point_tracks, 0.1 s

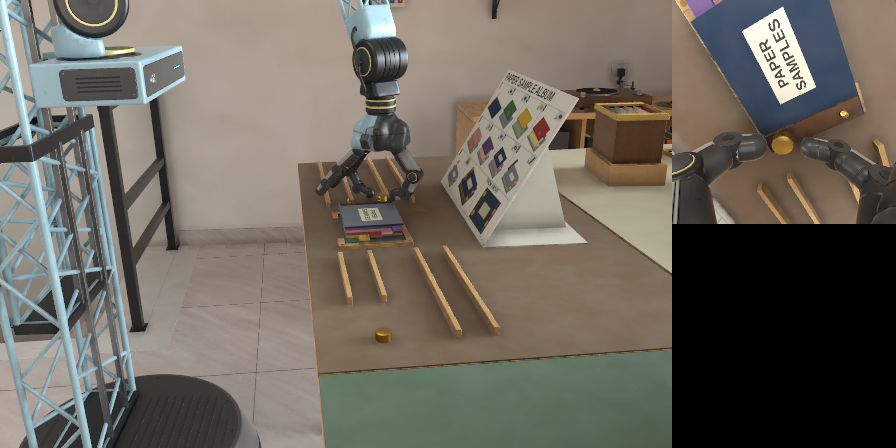R 95 -55 1343, 4 94 34, -91 -11 40, 33, tips 0 -29 157, 30 125 157, 0 27 160, -30 125 156. Camera 448, -3 -94 -34
0: (380.1, 139.2, 1.302)
1: (392.9, 197.5, 1.332)
2: (368.9, 195.1, 1.354)
3: (0.000, -0.029, 0.157)
4: (0.030, 0.125, 0.157)
5: (0.000, 0.027, 0.160)
6: (-0.030, 0.125, 0.156)

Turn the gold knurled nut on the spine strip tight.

0: (380.1, 139.0, 1.302)
1: (393.2, 197.1, 1.333)
2: (368.6, 195.3, 1.351)
6: (-0.030, 0.125, 0.157)
